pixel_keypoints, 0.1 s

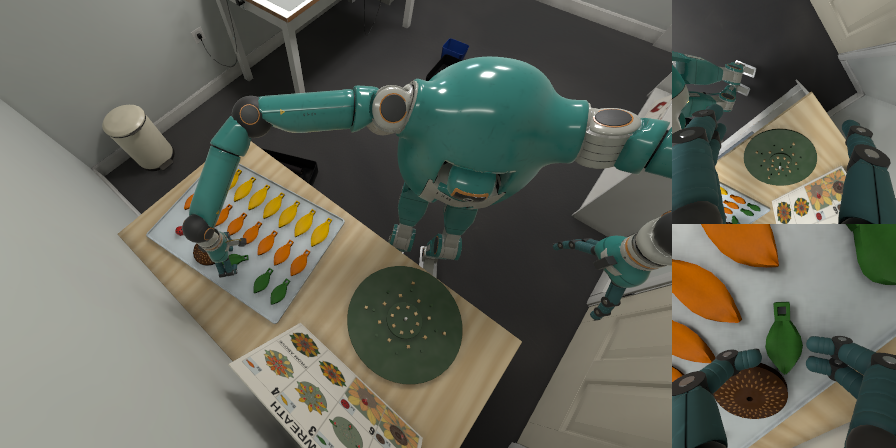R -328 110 973, 4 42 91, 18 89 -42, 44, tips 0 -31 130, 12 30 131, -12 30 131. L 507 112 642, 6 42 90, 13 89 -43, 126, tips 0 75 145, 12 -74 147, -12 -74 147. Base. Camera 1711, -5 -43 -90

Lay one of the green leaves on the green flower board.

R383533515397537515398569511t500500500i500500500m500500500 L787551500 B500500500
